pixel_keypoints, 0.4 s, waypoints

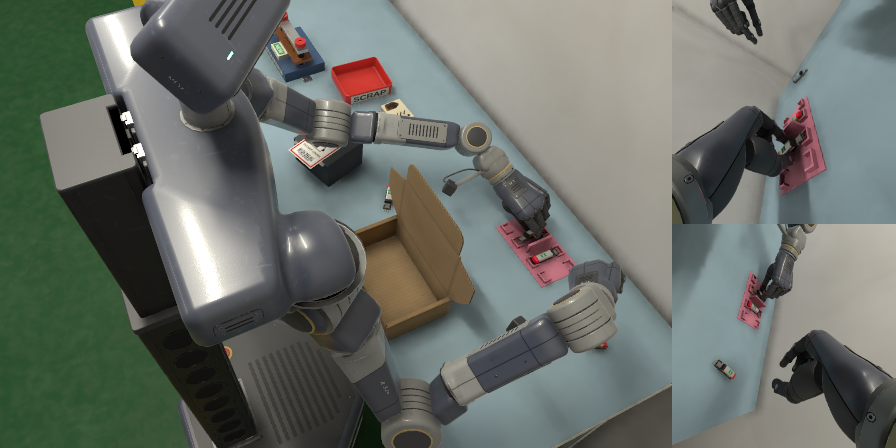R 444 135 952, 62 47 63, 4 -82 57, 11, tips 15 29 124, 15 65 125, 7 43 74, -10 40 66, -22 39 60. L 419 14 1216, 49 61 62, -41 -47 78, 4, tips 15 -34 124, 16 -62 126, 7 -44 66, -10 -42 59, -22 -41 53. Base. Camera 1032, -1 -57 -82

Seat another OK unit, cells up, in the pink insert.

R737574500764629501760608499t500500500i500499500m500500500r500500500l500500500 L678440480690491484700501479t500505500i500498499m500500502r500500502l500500502 B500500500
